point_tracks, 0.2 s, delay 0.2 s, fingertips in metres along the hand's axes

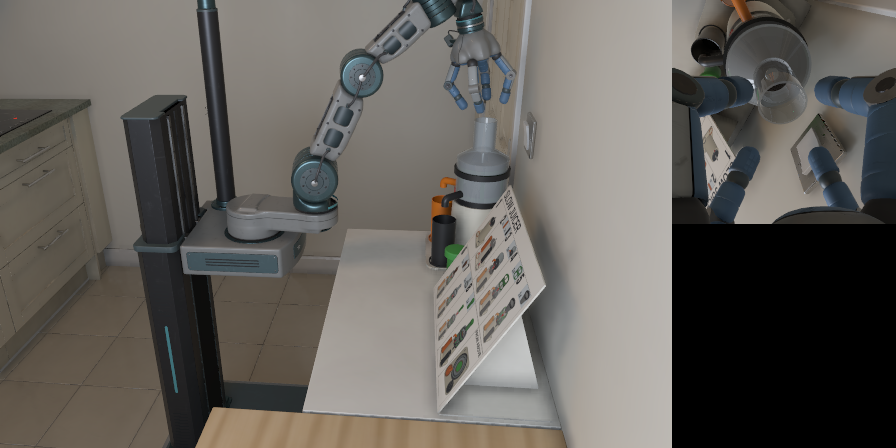R 339 -287 1467, 25 89 39, 90 -7 -43, 73, tips 0 -46 157, 46 0 157, 0 45 158, -45 0 157. Base. Camera 761, -2 -91 -42
0: (473.3, 47.0, 1.420)
1: (462.3, 101.7, 1.487)
2: (502.3, 95.6, 1.447)
3 thumb: (0.000, -0.046, 0.157)
4 index: (0.046, 0.000, 0.157)
5 middle: (0.000, 0.045, 0.158)
6 ring: (-0.045, 0.000, 0.157)
base: (0.000, 0.000, 0.000)

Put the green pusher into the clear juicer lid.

0: (456.8, 44.9, 1.415)
1: (442.8, 101.0, 1.470)
2: (483.5, 93.9, 1.456)
3 thumb: (0.000, -0.047, 0.157)
5 middle: (0.000, 0.046, 0.157)
